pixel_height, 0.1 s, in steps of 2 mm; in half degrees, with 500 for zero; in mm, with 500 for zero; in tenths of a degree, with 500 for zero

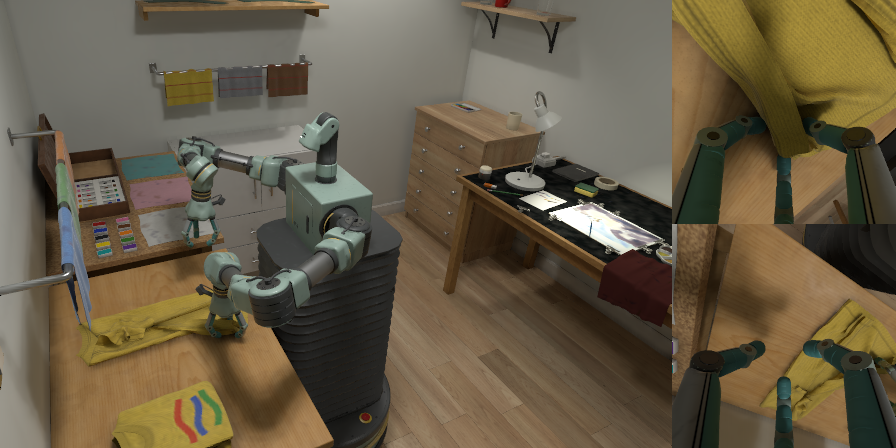R -406 862 1344, -13 99 -5, 44 1 -90, 50, tips 0 -33 147, 29 17 147, -28 16 147. L -270 1006 1087, -1 100 7, -5 -7 100, 46, tips 0 30 147, 27 -16 146, -28 -16 146. Base. Camera 1822, 2 50 86, 100 -4 0

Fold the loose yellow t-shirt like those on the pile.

R198239480500500500501t500499501i500500500m500500500 L228328408500500500492t500495500i496502500m503502500 B500500500
